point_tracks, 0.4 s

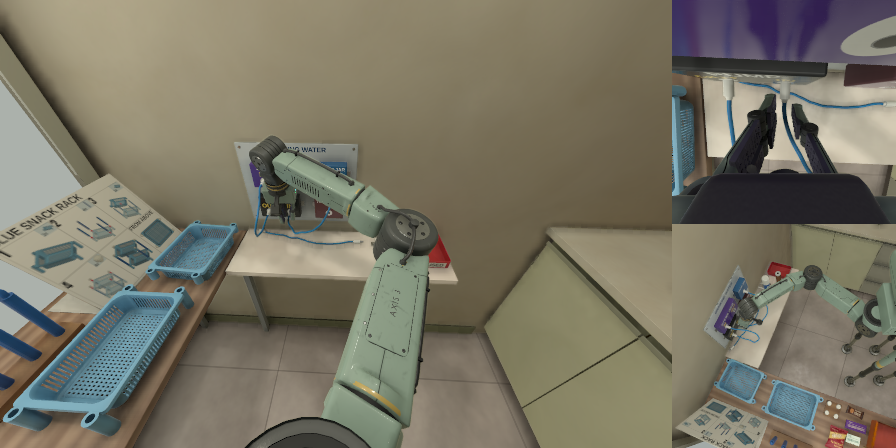R -157 -28 749, 0 54 84, 100 1 0, 20. Base. Head -16 38. Camera 564, 0 -79 -62
0: (279.2, 189.7, 0.648)
1: (280.5, 214.2, 0.749)
2: (292.6, 214.3, 0.749)
base: (0.000, 0.000, 0.000)
head: (-0.279, 0.662)

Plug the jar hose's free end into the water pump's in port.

0: (284.5, 167.9, 0.606)
1: (284.6, 198.5, 0.703)
2: (297.6, 198.8, 0.703)
